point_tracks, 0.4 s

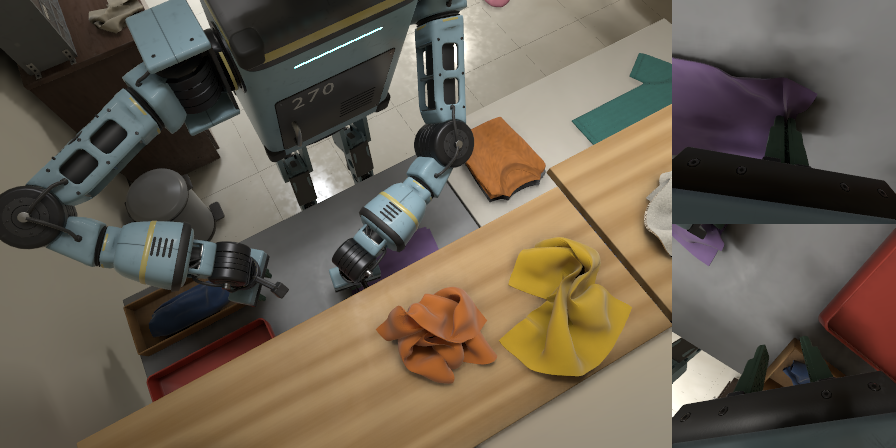R -166 142 949, 13 33 93, -21 93 -30, 42. L 49 152 1048, 6 37 93, -95 30 -6, 2. Base. Camera 1045, -6 -37 -93
0: (245.0, 273.7, 0.837)
1: (265.9, 272.0, 0.959)
2: (258.8, 298.6, 0.940)
10: (353.8, 270.4, 0.937)
11: (350.3, 284.3, 1.048)
12: (358.7, 281.6, 1.049)
base: (0.000, 0.000, 0.000)

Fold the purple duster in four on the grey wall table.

0: (245.1, 273.9, 0.837)
1: (266.0, 272.1, 0.959)
2: (258.9, 298.7, 0.940)
10: (355.8, 270.3, 0.941)
11: (352.3, 284.0, 1.052)
12: (360.6, 281.3, 1.053)
